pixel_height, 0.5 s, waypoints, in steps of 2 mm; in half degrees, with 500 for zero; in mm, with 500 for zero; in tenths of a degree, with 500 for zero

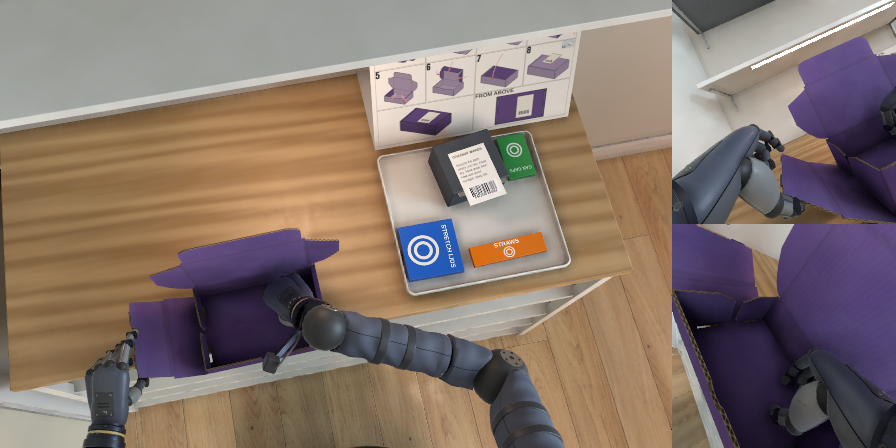R -94 1297 267, 0 100 0, -67 0 74, 19, tips 14 23 124, 15 71 125, 6 44 74, -10 40 66, -21 39 60. L -338 1220 174, 16 71 68, 15 66 -73, 48, tips 15 -4 124, 15 -89 126, 6 -44 75, -10 -40 66, -22 -39 59. Base. Camera 2115, 1 95 32, 100 -1 0

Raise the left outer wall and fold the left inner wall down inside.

R283311401500500500487t502505499i500495499m500500497r500500498l501500498 L169337471486498483496t501496500i500500500m500500500r500500500l500500500
